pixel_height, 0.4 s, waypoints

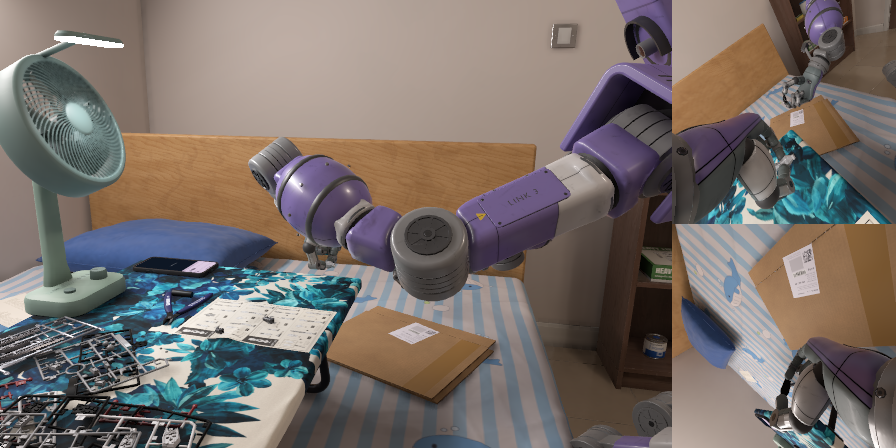R 124 336 1068, -96 -25 15, -22 95 21, 15, tips 17 26 107, 17 67 108, 6 44 68, -10 41 60. L -18 302 900, 5 100 -4, -46 -2 -89, 1, tips 18 -35 107, 19 -57 108, 7 -44 68, -10 -42 60. Camera 563, 0 24 97, 100 -1 0

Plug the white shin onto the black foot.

R393259226500500500496t500503499i500497499m500500500r500501500 L344261254484468514499t501497499i500502498m500501499r500500500
